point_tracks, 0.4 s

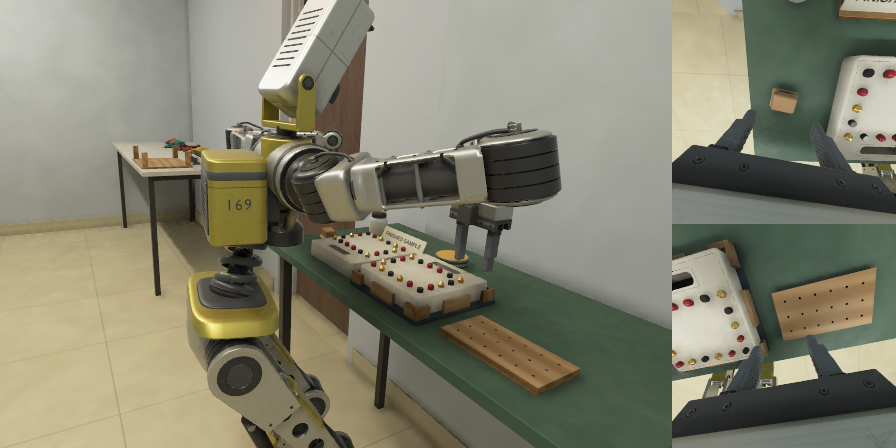R 270 69 860, -5 96 27, 52 25 -82, 60. L -20 -65 1438, -5 96 27, 35 27 -90, 76. Base. Camera 429, 5 -96 -27
0: (481.1, 198.4, 0.827)
1: (457.3, 251.9, 0.892)
2: (488.8, 264.9, 0.827)
10: (330.6, 166.7, 1.406)
11: (334.0, 206.6, 1.395)
12: (324.1, 200.0, 1.481)
base: (0.000, 0.000, 0.000)

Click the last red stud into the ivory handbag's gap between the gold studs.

done
